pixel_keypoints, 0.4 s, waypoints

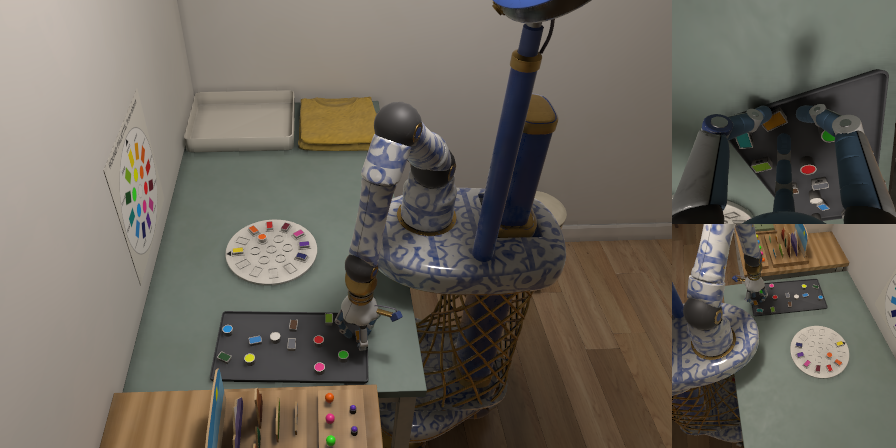R 58 280 1529, 0 74 67, -77 43 -47, 34, tips 0 -25 147, 22 12 147, -22 13 146. Base. Camera 1262, 0 -74 -67

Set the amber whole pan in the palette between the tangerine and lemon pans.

R514621499520660498506675500t500500500i500500500m500500500 B500500500
